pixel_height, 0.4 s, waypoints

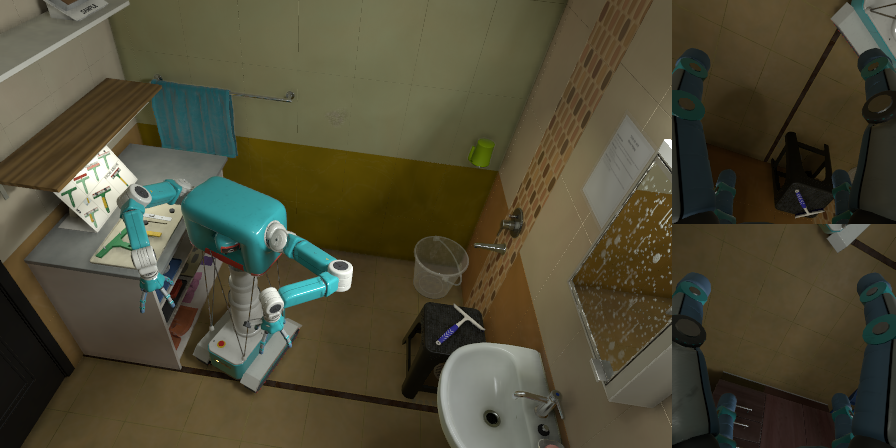R -571 1321 976, 0 100 0, 89 0 -46, 126, tips 0 -73 123, 72 0 123, 0 72 123, -72 0 123. L -133 1386 867, 0 100 0, -89 0 47, 126, tips 0 73 123, 73 0 123, 0 -73 123, -73 0 123. Base. Camera 1541, 5 68 73, 100 -7 0

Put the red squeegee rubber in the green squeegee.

R156296218500500500500 L271336155500500500500 B504503434
